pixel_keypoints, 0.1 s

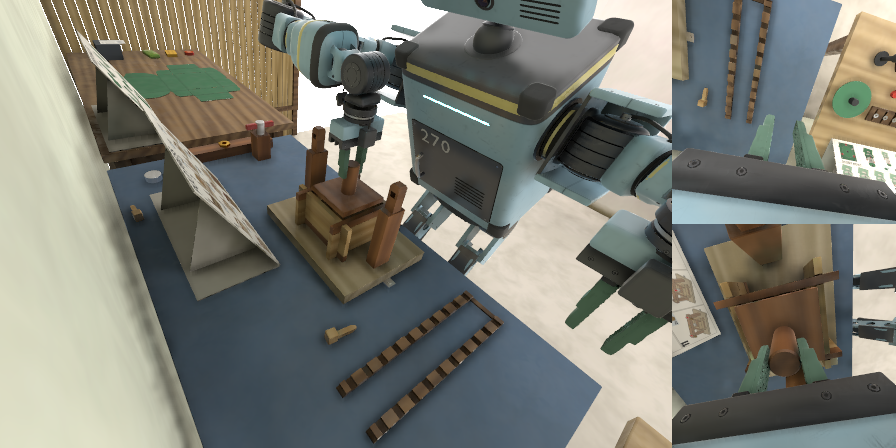R 34 -125 708, -10 76 65, 80 -33 51, 35. L 282 114 333, -10 76 64, 61 56 -56, 26. Base. Camera 567, 11 -75 -65

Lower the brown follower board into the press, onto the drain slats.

R521347505510423517517419492 L848539500 B500500500
